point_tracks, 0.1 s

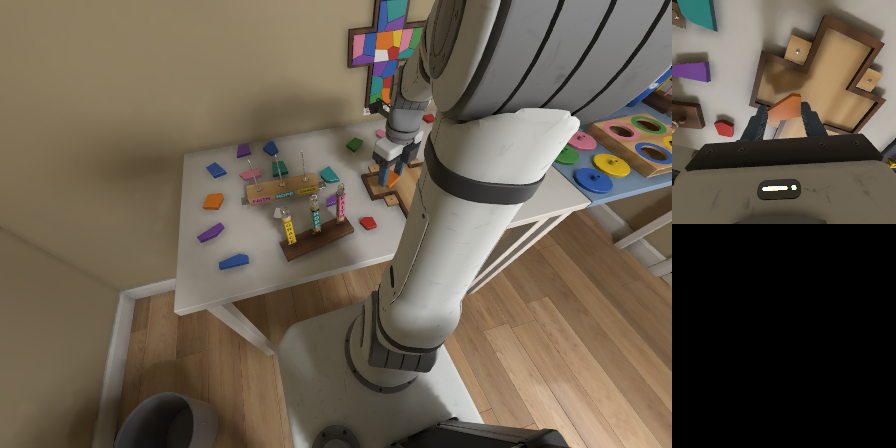R 138 -122 666, -1 57 82, 76 -53 37, 48. Camera 527, 0 -57 -82
0: (399.2, 135.0, 0.567)
1: (380.1, 181.3, 0.653)
2: (398.4, 168.8, 0.679)

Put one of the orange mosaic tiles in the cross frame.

0: (418.2, 144.6, 0.548)
1: (401.3, 192.6, 0.631)
2: (409.8, 176.4, 0.662)
